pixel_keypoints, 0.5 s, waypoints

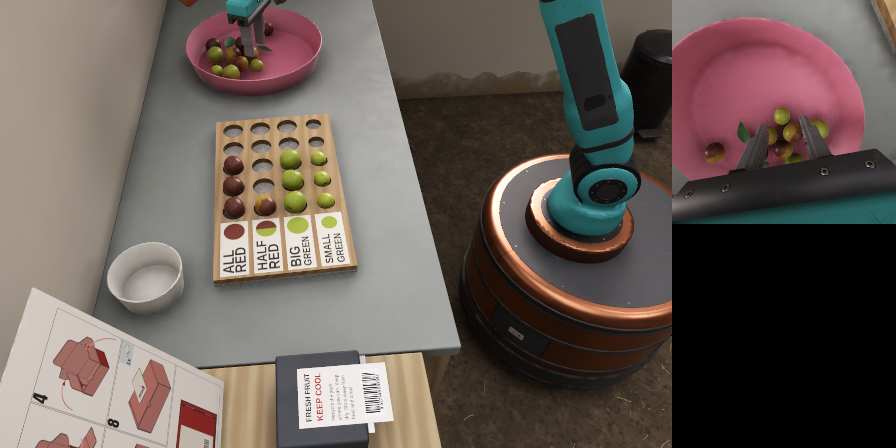R -179 -396 1173, 0 65 76, -34 72 -61, 44. Camera 721, 0 -64 -77

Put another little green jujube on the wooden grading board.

R410153505423220504411242505
